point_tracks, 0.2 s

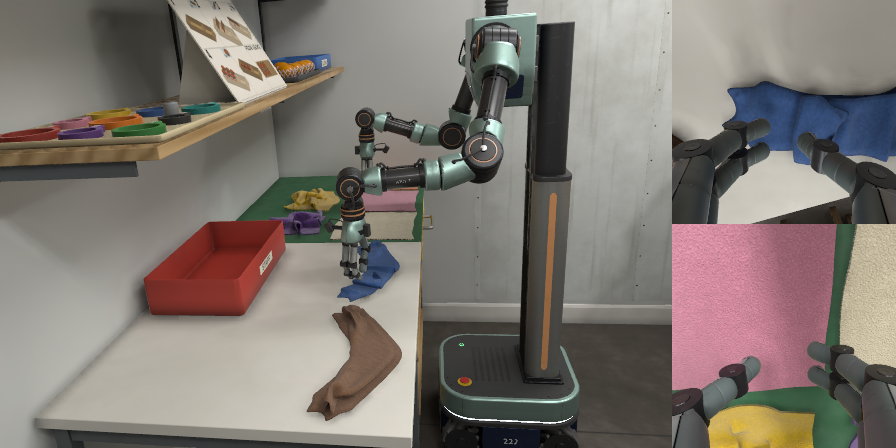R 125 -166 2071, 7 94 32, -16 33 -93, 40, tips 0 -29 146, 12 28 147, -12 28 147. L 58 120 1407, 10 93 36, 49 -36 79, 23, tips 0 20 145, 12 -20 146, -12 -20 146. Base. Camera 630, -7 -94 -32
0: (366.2, 147.8, 2.032)
1: (368.8, 177.1, 2.099)
2: (367.2, 181.1, 2.043)
3: (0.000, -0.029, 0.146)
4: (0.012, 0.028, 0.147)
5: (-0.012, 0.028, 0.147)
10: (353.4, 226.6, 1.363)
11: (361.3, 266.1, 1.424)
12: (353.7, 273.3, 1.390)
13: (0.000, 0.020, 0.145)
14: (0.012, -0.020, 0.146)
15: (-0.012, -0.020, 0.146)
base: (0.000, 0.000, 0.000)

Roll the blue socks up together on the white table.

0: (366.3, 147.8, 2.033)
1: (368.8, 177.1, 2.099)
2: (367.2, 181.1, 2.044)
4: (0.012, 0.028, 0.146)
5: (-0.012, 0.028, 0.146)
10: (350.9, 232.9, 1.354)
11: (359.1, 272.3, 1.414)
12: (351.9, 279.0, 1.385)
13: (0.000, 0.018, 0.145)
14: (0.012, -0.018, 0.146)
15: (-0.012, -0.018, 0.146)
